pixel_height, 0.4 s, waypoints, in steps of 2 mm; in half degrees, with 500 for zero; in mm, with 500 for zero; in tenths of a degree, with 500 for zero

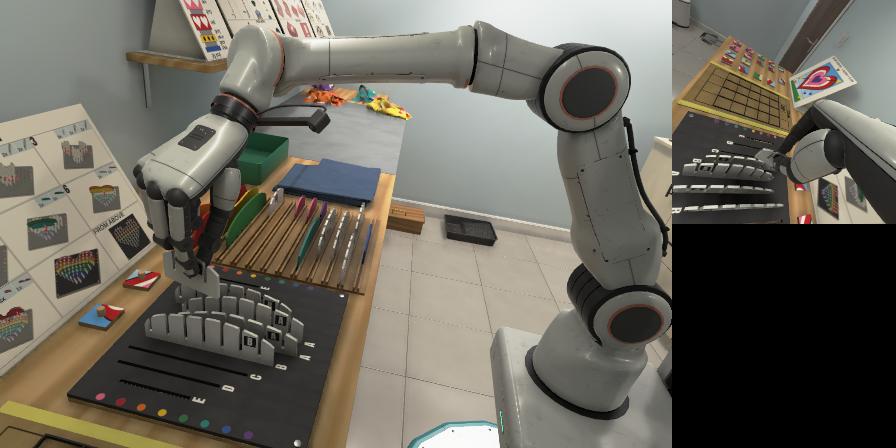R -154 327 476, -4 100 -6, -53 -7 -85, 0, tips 22 56 176, 24 75 178, 9 64 89, -14 61 80, -31 59 73. Base. Camera 1302, 5 46 89, 99 -12 0

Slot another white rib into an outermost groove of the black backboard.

R159314476499472500500t501515495i502486495m500500500r500500500l501500500 B500500500
